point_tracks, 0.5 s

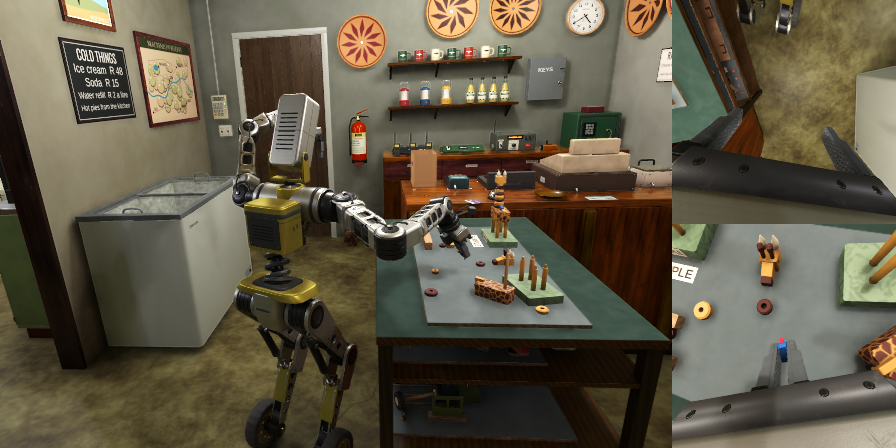R 441 99 1431, 51 75 43, 37 26 -89, 10. L -118 -315 1901, 5 95 30, -85 -12 51, 110. Base. Camera 635, -5 -95 -30
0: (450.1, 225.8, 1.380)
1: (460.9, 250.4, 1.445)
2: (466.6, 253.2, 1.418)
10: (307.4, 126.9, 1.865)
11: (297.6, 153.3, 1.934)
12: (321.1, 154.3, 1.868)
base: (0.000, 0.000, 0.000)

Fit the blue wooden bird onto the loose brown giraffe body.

0: (454.2, 228.0, 1.357)
1: (470.3, 255.7, 1.396)
2: (472.1, 258.0, 1.377)
10: (307.3, 126.9, 1.865)
11: (297.5, 153.3, 1.934)
12: (321.0, 154.3, 1.868)
